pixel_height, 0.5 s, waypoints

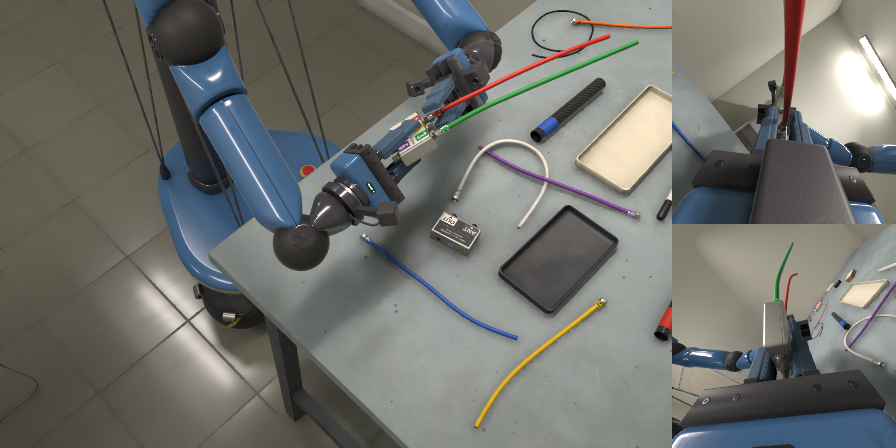R 103 710 629, 71 -15 69, 54 75 -39, 24. L 139 705 669, -41 -27 -87, -53 -71 47, 21. Base. Camera 932, -1 83 56, 100 1 0

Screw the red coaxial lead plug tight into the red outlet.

R414136222500500500477 L437114225557472520500 B500500500
